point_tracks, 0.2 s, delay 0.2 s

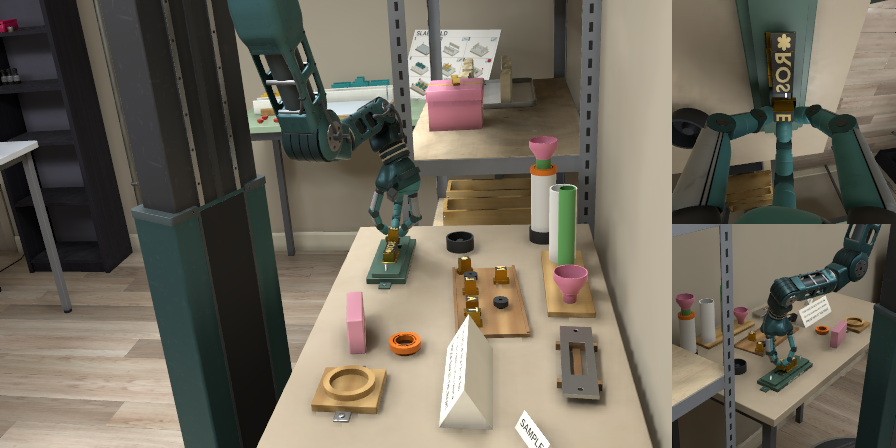R 126 6 1538, -3 88 48, -74 -34 58, 11, tips 0 -20 152, 16 9 152, -2 1 149. Base. Camera 647, -10 -93 -36
0: (397.8, 175.3, 1.481)
1: (399.2, 228.3, 1.529)
2: (388.1, 223.4, 1.547)
3: (0.000, -0.020, 0.152)
4: (0.016, 0.009, 0.152)
5: (-0.002, 0.001, 0.149)
base: (0.000, 0.000, 0.000)

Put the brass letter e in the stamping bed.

0: (397.9, 176.8, 1.480)
1: (397.4, 228.8, 1.533)
2: (390.2, 225.6, 1.544)
3: (0.000, -0.011, 0.149)
4: (0.006, 0.001, 0.146)
5: (0.002, -0.002, 0.147)
